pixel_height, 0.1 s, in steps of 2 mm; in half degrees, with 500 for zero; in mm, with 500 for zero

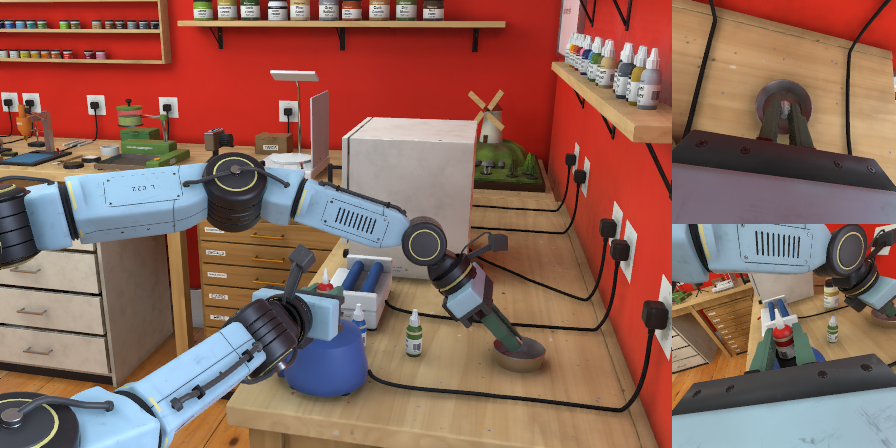R -14 379 862, 36 13 92, 93 0 -37, 24. L 274 479 910, 67 72 -17, -25 1 -97, 14. Camera 1376, 0 30 95, 100 0 0

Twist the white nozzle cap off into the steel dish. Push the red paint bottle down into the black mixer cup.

R325297494503500498476 L513343444500500500486
